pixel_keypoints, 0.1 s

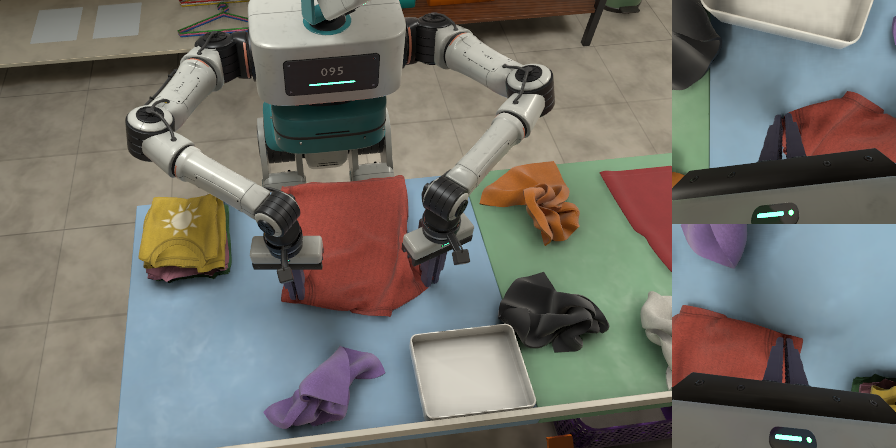R -79 138 1267, 8 60 80, -100 1 9, 5. L 194 111 1287, 2 60 80, -89 37 -26, 7. Base. Camera 1115, -1 -60 -80

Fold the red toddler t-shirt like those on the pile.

R451549497468599497452598498 L600528497587582497600573498
